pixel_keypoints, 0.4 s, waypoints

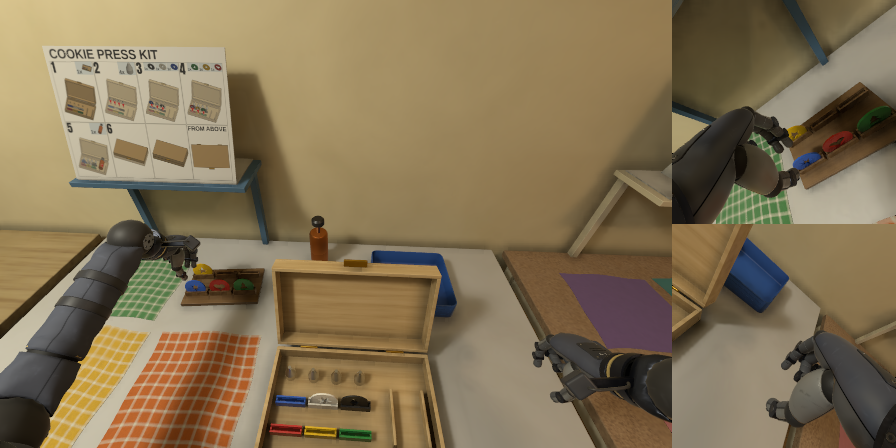R 379 276 518, 0 79 61, 3 -61 79, 27, tips 15 18 124, 15 76 125, 6 44 75, -10 40 66, -22 39 59. L -388 119 752, -5 79 61, 3 61 -79, 27, tips 15 -26 125, 24 -68 125, 6 -68 125, -10 -40 66, -21 -39 60. Base. Head 1 38. Camera 689, 0 -79 -62

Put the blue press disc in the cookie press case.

R744674500715746504703710496t500500500i500499500m500500500r500500500l500500500 L341524551349584544357562549t500500499i500499500m499500500r500500500l500500500
